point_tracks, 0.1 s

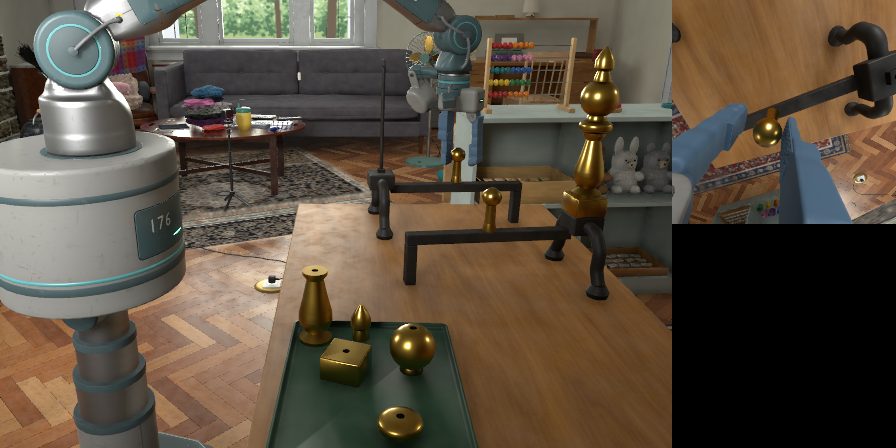R 238 -138 1271, 0 94 33, -82 -19 54, 46. Base. Camera 439, 0 -94 -34
0: (452.0, 99.6, 1.231)
1: (463.2, 159.4, 1.253)
2: (434.1, 155.3, 1.288)
base: (0.000, 0.000, 0.000)

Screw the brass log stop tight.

0: (452.4, 99.9, 1.228)
1: (464.1, 159.5, 1.253)
2: (433.7, 156.0, 1.283)
